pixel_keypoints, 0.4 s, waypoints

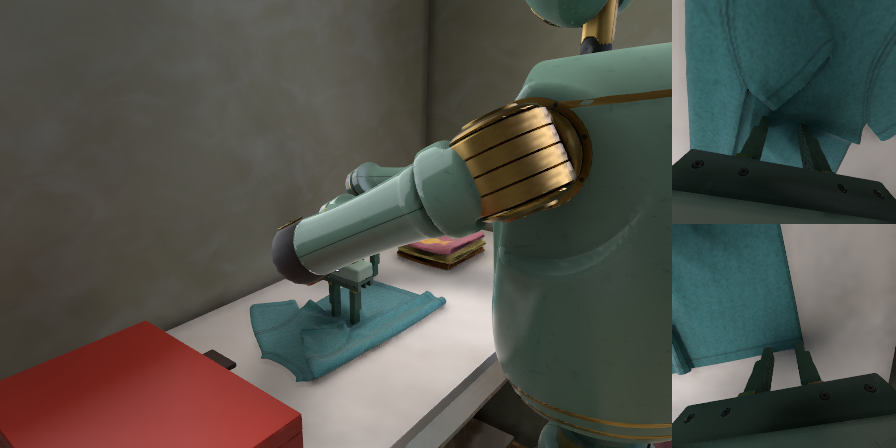R 73 105 1249, 3 95 31, -77 -18 62, 29. L 19 184 1087, 3 95 32, -74 -19 65, 40. Base. Camera 1312, -3 -95 -32

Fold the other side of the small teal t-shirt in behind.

R532494496541570496525563497 L510551492499626494524640490
